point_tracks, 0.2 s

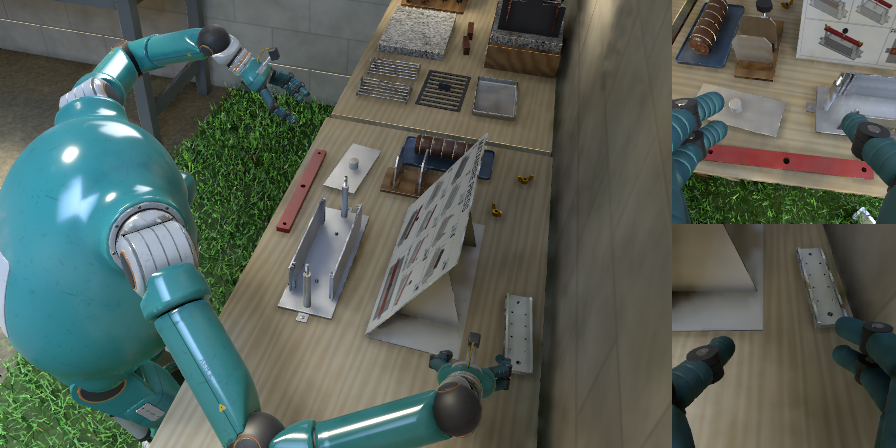R 238 239 1139, 30 -9 95, 95 15 -29, 72, tips 0 -45 146, 12 44 147, -12 44 147. L -93 -277 1533, 76 56 32, -18 67 -72, 85, tips 0 51 145, 12 -50 147, -12 -50 147. Base. Camera 1066, 3 -74 -67
0: (464.2, 382.5, 1.025)
1: (445.7, 354.8, 1.152)
2: (498.9, 365.9, 1.126)
3: (0.000, -0.045, 0.146)
4: (0.012, 0.044, 0.147)
5: (-0.012, 0.044, 0.147)
10: (254.0, 72.4, 1.494)
11: (289.9, 117.2, 1.495)
12: (300.1, 93.2, 1.571)
13: (0.000, 0.051, 0.145)
14: (0.012, -0.050, 0.147)
15: (-0.012, -0.050, 0.147)
base: (0.000, 0.000, 0.000)

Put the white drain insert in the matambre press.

0: (481.9, 382.6, 1.056)
1: (468.7, 357.3, 1.184)
2: (520.5, 371.1, 1.149)
3: (0.000, -0.046, 0.146)
10: (254.0, 72.4, 1.494)
11: (289.9, 117.2, 1.495)
12: (300.2, 93.1, 1.571)
13: (0.000, 0.052, 0.145)
14: (0.012, -0.051, 0.147)
15: (-0.012, -0.051, 0.147)
